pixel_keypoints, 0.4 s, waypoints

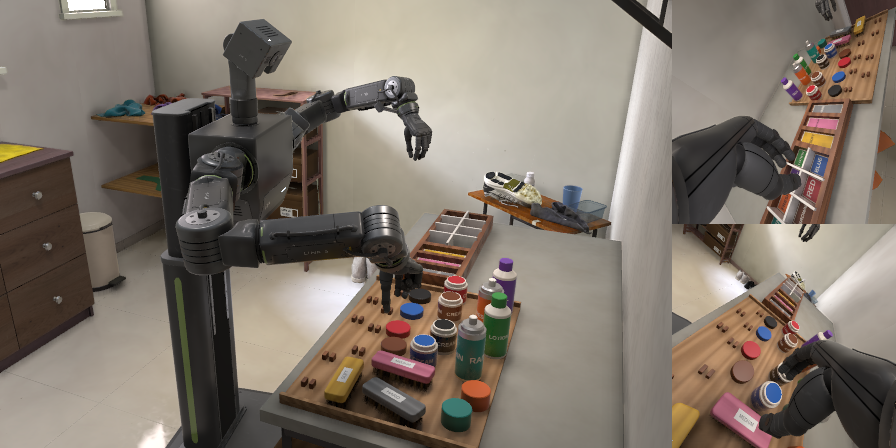R 110 142 1133, 0 93 38, 50 -33 80, 51, tips 13 8 104, 20 71 105, 5 71 105, -8 34 55, -18 33 50. L 225 -198 1731, 0 93 37, -52 -31 80, 15, tips 13 -25 105, 20 -53 105, 5 -54 105, -9 -34 55, -18 -33 50. Base. Camera 734, 0 -93 -37

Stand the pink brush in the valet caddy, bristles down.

R558617542548712539565683541t500500500i500500500m500500500r500500499l499500499 L579334500572393502581398498t499500499i500500500m500500500r500500499l500500500 B500500500
